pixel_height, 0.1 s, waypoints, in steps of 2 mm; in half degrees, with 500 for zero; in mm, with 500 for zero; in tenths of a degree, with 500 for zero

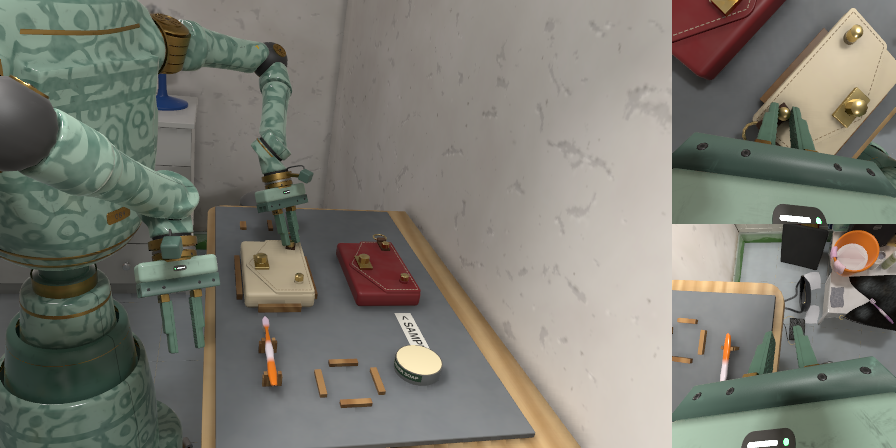R -157 510 653, 26 83 -49, -88 0 -47, 27. L -37 563 1126, 31 89 -34, -75 1 -66, 17. Base. Camera 1396, 5 41 91, 99 -12 0

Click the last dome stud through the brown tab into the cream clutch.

R186341443500499500500 L289237418500498502483 B500500500
